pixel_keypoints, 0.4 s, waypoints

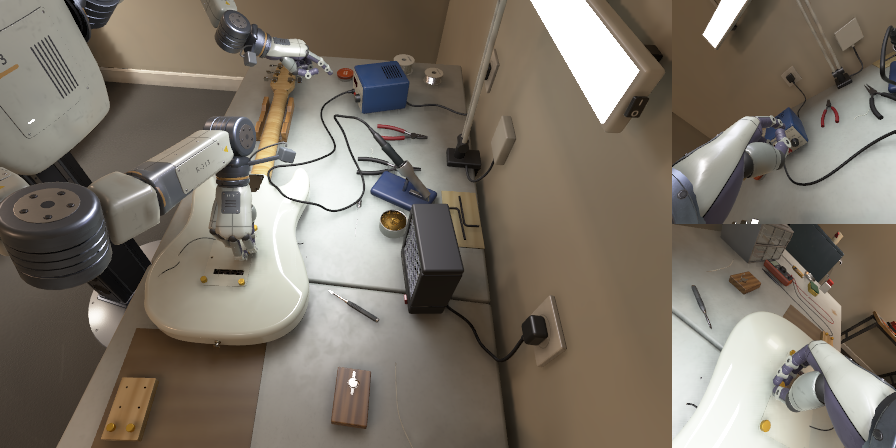R -174 46 768, 1 61 79, -2 79 -61, 2, tips 16 37 124, 23 50 124, 6 59 126, -10 43 56, -22 42 51. L -77 -390 1032, 37 50 79, -90 40 16, 0, tips 33 -78 94, 29 -110 121, 5 -40 64, -10 -37 59, -22 -37 54. Base. Camera 716, 0 -61 -79

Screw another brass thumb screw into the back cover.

R400477499409523505416545494t500492499i501516501m500505499r500498506l500498505 L450227499t500500500i500500500m500500500r500500500l500500500 B500500500
